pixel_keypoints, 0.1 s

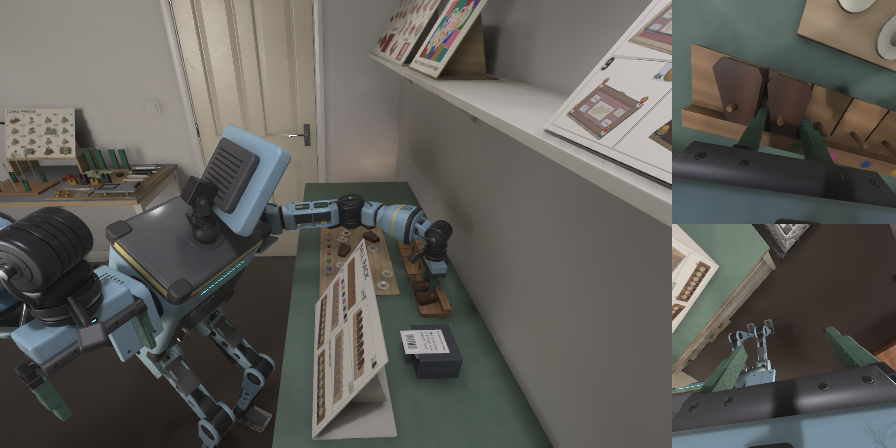R -316 205 459, 0 86 50, -47 45 -76, 110. L 321 210 1139, 0 86 51, -10 -51 86, 45. Base. Camera 793, 0 -86 -51

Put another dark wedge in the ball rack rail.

R239624500 L598542494589577490595592498 B500500500
